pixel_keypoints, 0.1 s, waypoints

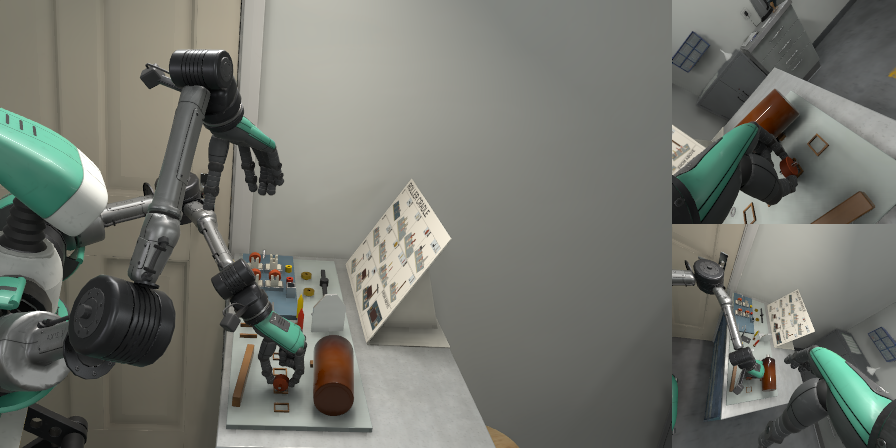R -154 -46 1048, -10 93 34, 49 -25 84, 96, tips 15 -12 123, 21 106 124, 4 106 125, -13 107 122, -28 104 102. L -102 295 1323, -10 90 42, -99 -13 5, 13, tips 15 -27 124, 15 -65 125, 7 -43 66, -10 -40 59, -21 -40 53. Base. Camera 1648, 10 -93 -35

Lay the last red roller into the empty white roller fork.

R401336499373466500420441500t500500500 L452615494442695494453697494t501487497i502513497m500499498r500499499l500499498
